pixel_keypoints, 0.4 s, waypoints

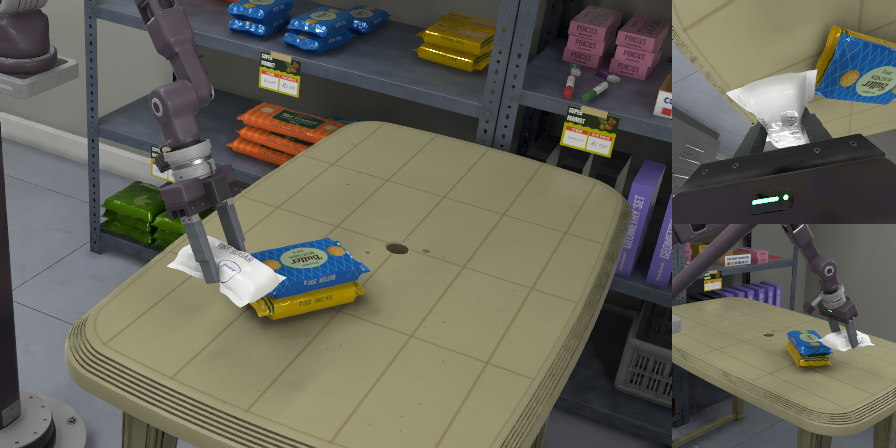R -164 64 1461, 29 94 19, 58 -33 75, 55. Camera 900, 10 -87 -48

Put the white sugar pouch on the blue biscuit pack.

R384412502407533511423503513
